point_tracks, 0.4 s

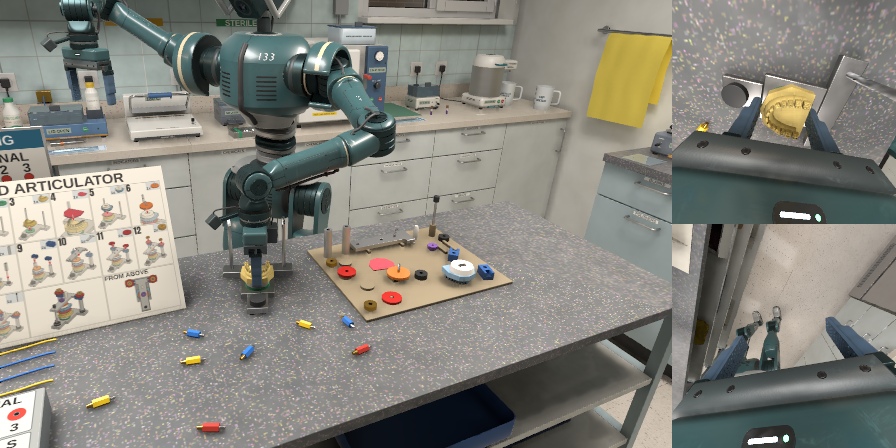R -620 -323 1243, -3 90 43, -92 -20 35, 110. L -171 105 1056, -3 91 42, -13 -42 90, 60. Base. Camera 600, 3 -90 -43
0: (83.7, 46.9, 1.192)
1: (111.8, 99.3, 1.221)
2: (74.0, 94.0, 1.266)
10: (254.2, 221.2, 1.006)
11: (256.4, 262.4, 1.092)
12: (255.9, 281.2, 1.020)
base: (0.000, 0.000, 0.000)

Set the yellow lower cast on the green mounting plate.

0: (83.6, 47.0, 1.192)
1: (111.8, 99.4, 1.221)
2: (74.0, 94.0, 1.266)
10: (254.3, 222.1, 1.007)
11: (256.6, 261.9, 1.099)
12: (255.7, 283.5, 1.015)
